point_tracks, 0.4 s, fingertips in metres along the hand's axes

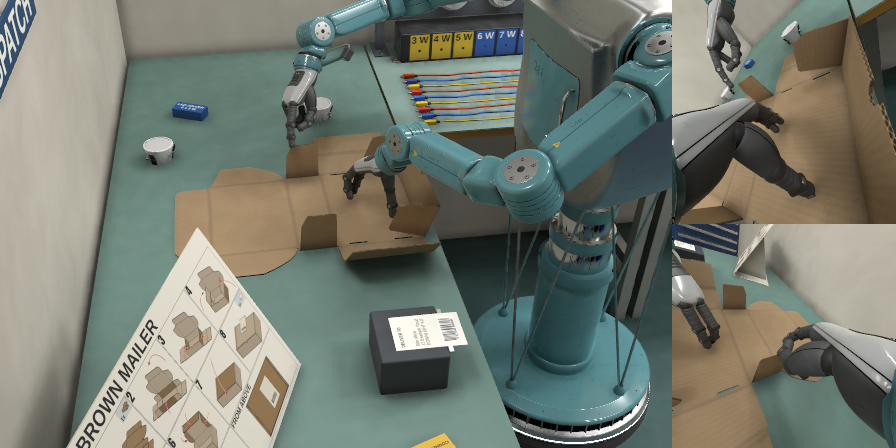R -61 -198 1791, 23 91 34, -68 40 -61, 0, tips 33 78 94, 29 109 122, 6 40 64. L 75 -47 1694, 1 81 59, 70 42 -58, 96, tips 16 10 123, 21 -106 124, 4 -100 127. Base. Camera 1753, -1 -81 -59
0: (293.4, 79.5, 1.750)
1: (310.3, 131.1, 1.797)
2: (303.9, 134.2, 1.784)
3 thumb: (0.033, 0.078, 0.094)
4 index: (0.029, 0.109, 0.122)
5 middle: (0.006, 0.040, 0.064)
10: (372.4, 150.8, 1.623)
11: (391.7, 212.0, 1.660)
12: (351.3, 189.3, 1.728)
13 thumb: (0.016, 0.010, 0.123)
14 index: (0.021, -0.106, 0.124)
15 middle: (0.004, -0.100, 0.127)
base: (0.000, 0.000, 0.000)

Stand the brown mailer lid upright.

0: (283.7, 93.8, 1.820)
1: (303.0, 144.3, 1.822)
2: (295.0, 146.2, 1.813)
3 thumb: (0.033, 0.078, 0.095)
10: (372.2, 158.1, 1.634)
11: (391.9, 218.6, 1.671)
12: (351.7, 196.0, 1.739)
13 thumb: (0.015, 0.012, 0.123)
14 index: (0.022, -0.105, 0.125)
15 middle: (0.004, -0.106, 0.126)
